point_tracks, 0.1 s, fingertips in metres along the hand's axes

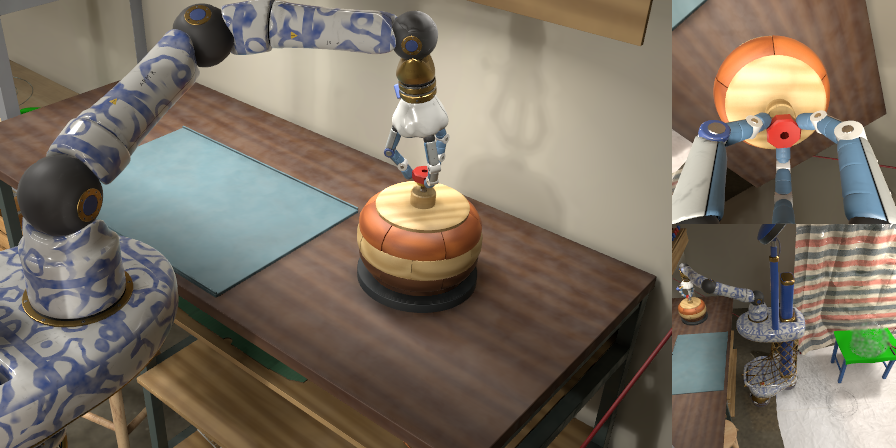R 150 -88 1426, 13 80 59, 96 5 -27, 34, tips 0 -25 146, 21 12 145, -23 12 145. Base. Camera 918, 1 -84 -54
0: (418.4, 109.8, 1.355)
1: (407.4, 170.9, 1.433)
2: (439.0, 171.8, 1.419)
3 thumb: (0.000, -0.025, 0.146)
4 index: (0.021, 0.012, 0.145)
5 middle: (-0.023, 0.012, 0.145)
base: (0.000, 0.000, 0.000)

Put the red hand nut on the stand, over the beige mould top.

0: (418.2, 111.7, 1.357)
1: (411.5, 172.7, 1.433)
2: (434.4, 173.4, 1.423)
3 thumb: (0.000, -0.013, 0.140)
4 index: (0.006, 0.005, 0.139)
5 middle: (-0.006, 0.001, 0.137)
